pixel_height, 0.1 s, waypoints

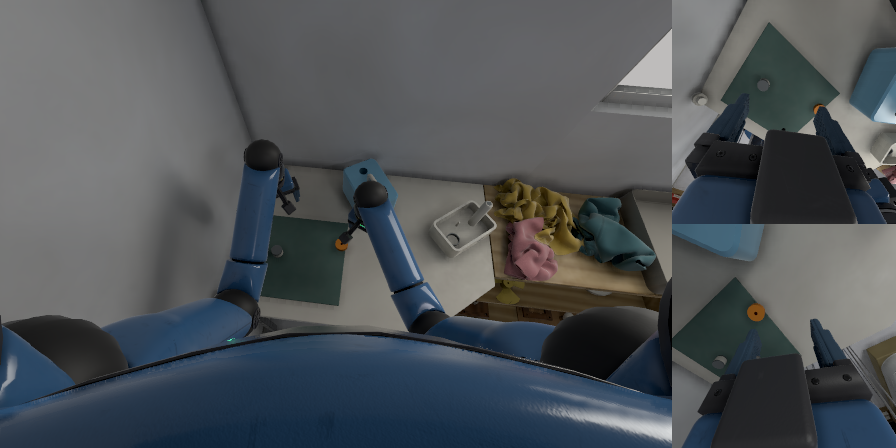R 88 797 371, 4 100 5, 85 -1 -53, 72. L -162 709 429, -5 99 12, 92 0 38, 94. Camera 971, 0 89 45, 100 0 0

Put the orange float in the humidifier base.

R347231143503525499500 L265227240504480503500
